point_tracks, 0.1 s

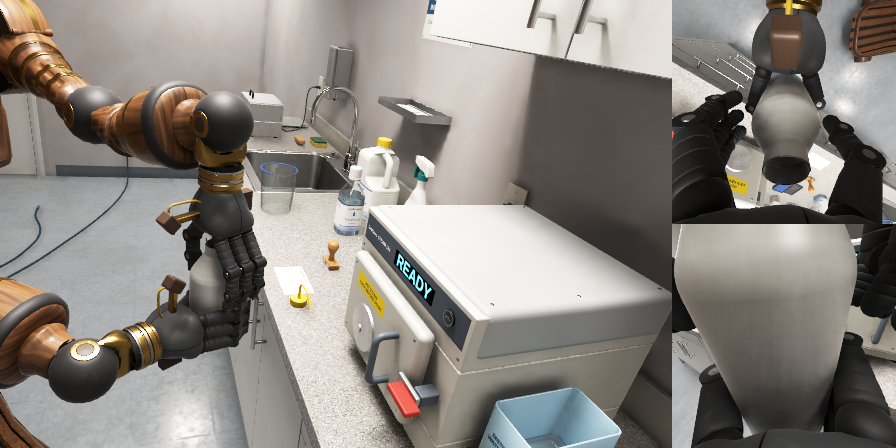R -161 127 742, 63 -22 74, 76 36 -54, 19, tips 0 -23 142, 23 13 143, 0 14 144, -23 13 144. L -176 80 686, -14 90 41, -76 -36 53, 93, tips 0 56 145, 23 -54 146, 0 -55 147, -23 -54 146. Camera 626, 14 -90 -41
0: (166.7, 332.5, 0.652)
1: (226.4, 297.1, 0.752)
2: (242.3, 308.3, 0.731)
3: (0.000, -0.023, 0.142)
4: (0.023, 0.013, 0.143)
5: (0.000, 0.014, 0.144)
6: (-0.023, 0.013, 0.144)
10: (219.0, 202.8, 0.637)
11: (192.9, 261.5, 0.716)
12: (241.0, 294.2, 0.656)
13: (0.000, 0.056, 0.145)
14: (0.023, -0.054, 0.146)
15: (0.000, -0.055, 0.147)
16: (-0.023, -0.054, 0.146)

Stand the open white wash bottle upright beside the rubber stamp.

0: (166.8, 331.4, 0.653)
1: (229.2, 298.3, 0.749)
2: (239.2, 305.3, 0.735)
3: (0.000, 0.001, 0.132)
4: (0.023, 0.004, 0.141)
5: (0.000, 0.005, 0.141)
6: (-0.023, 0.005, 0.142)
10: (218.7, 202.0, 0.637)
11: (194.3, 261.9, 0.715)
12: (239.0, 292.1, 0.659)
13: (0.000, 0.052, 0.145)
14: (0.023, -0.049, 0.146)
15: (0.000, -0.050, 0.147)
16: (-0.023, -0.048, 0.146)
